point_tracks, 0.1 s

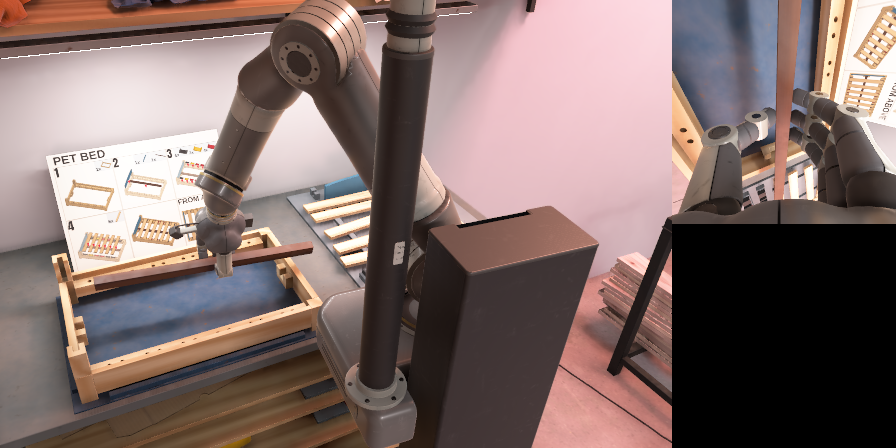R -259 77 1308, -19 56 81, -30 -82 49, 15, tips 0 -21 175, 30 17 178, 0 17 178, -30 17 178. Base. Camera 919, 3 -84 -54
0: (219.6, 227.7, 1.211)
1: (219.3, 264.4, 1.300)
2: (216.1, 251.1, 1.317)
3: (0.000, -0.021, 0.175)
4: (0.030, 0.017, 0.178)
5: (0.000, 0.017, 0.178)
6: (-0.030, 0.017, 0.178)
base: (0.000, 0.000, 0.000)

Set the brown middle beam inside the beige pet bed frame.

0: (202.7, 234.9, 1.195)
1: (201.2, 268.4, 1.286)
2: (198.9, 260.6, 1.296)
3: (0.000, -0.006, 0.169)
4: (0.030, 0.010, 0.175)
5: (0.000, 0.010, 0.175)
6: (-0.030, 0.010, 0.175)
base: (0.000, 0.000, -0.001)
